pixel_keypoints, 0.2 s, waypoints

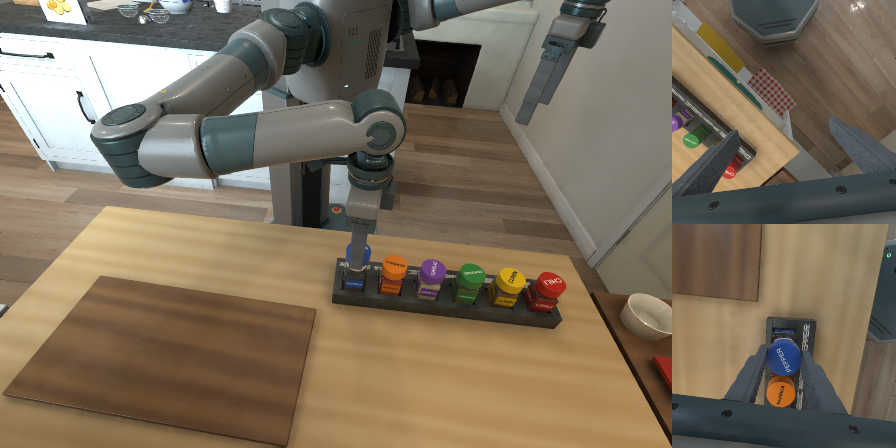R 41 52 632, -5 73 68, 19 -66 73, 46. L 408 -240 691, -5 73 68, 65 -49 57, 128. Base. Camera 593, 5 -73 -68

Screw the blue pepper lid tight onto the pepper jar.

R527473511518561516522529504 L727229500707310500684341500 B500500500
